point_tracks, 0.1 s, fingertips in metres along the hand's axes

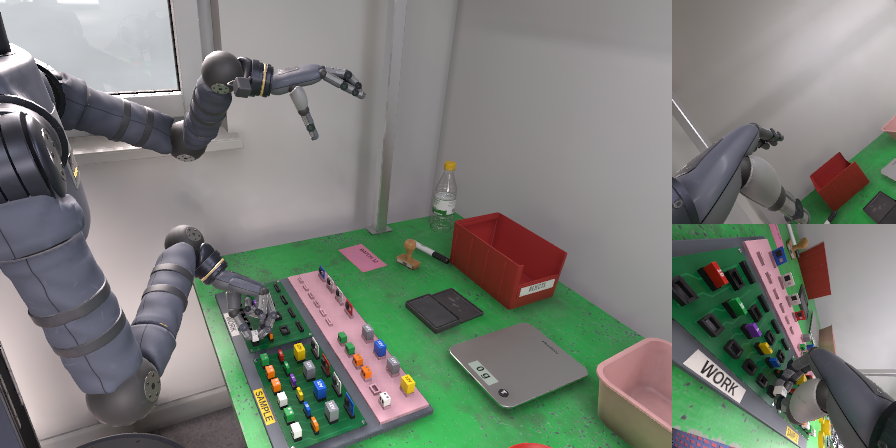R -162 216 935, 17 98 -6, 94 -14 31, 7, tips 13 37 123, 23 58 125, 6 59 125, -10 43 56, -22 42 51. L 0 -212 906, 63 62 47, -75 64 16, 96, tips 15 12 123, 21 -106 124, 4 -106 125, -13 -107 122, -28 -104 102. Base. Camera 1421, 3 -89 -46
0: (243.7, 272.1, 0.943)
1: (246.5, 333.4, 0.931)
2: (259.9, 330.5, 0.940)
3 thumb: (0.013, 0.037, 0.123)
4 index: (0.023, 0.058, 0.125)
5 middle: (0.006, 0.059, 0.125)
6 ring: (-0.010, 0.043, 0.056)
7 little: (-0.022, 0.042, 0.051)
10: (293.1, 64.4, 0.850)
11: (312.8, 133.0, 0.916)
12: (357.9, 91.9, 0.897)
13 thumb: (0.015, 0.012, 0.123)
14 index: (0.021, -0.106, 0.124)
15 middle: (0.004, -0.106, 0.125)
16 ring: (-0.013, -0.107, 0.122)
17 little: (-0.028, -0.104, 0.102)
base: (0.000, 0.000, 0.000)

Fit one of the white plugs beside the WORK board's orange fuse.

0: (242.7, 275.7, 0.944)
1: (247.2, 336.6, 0.934)
2: (257.2, 334.4, 0.940)
3 thumb: (0.023, 0.079, 0.097)
4 index: (0.019, 0.034, 0.114)
5 middle: (0.005, 0.035, 0.112)
7 little: (-0.022, 0.042, 0.052)
10: (293.4, 64.3, 0.850)
11: (313.1, 132.9, 0.916)
12: (358.2, 91.9, 0.897)
